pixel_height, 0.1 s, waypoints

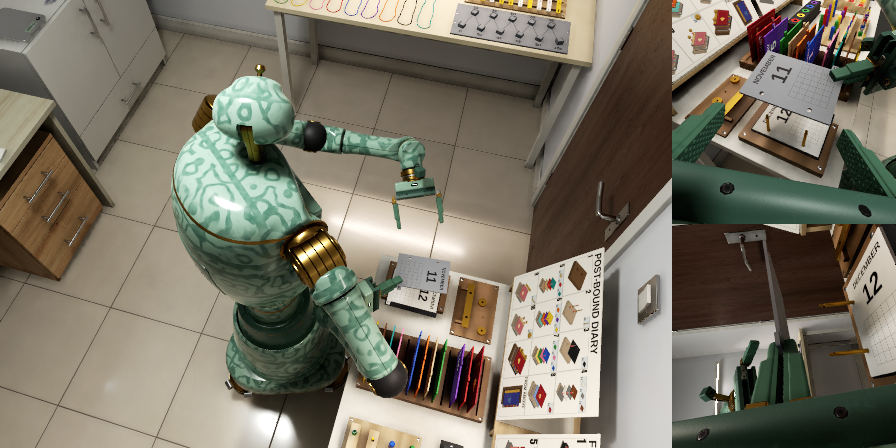R 151 1377 633, 87 4 48, 3 99 -13, 3. L 221 1321 795, 13 45 -88, -98 18 -5, 110. Base. Camera 1521, -1 86 51, 100 2 0

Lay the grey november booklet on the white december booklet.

R393285112506505504497 L419221200499500500500 B500500500
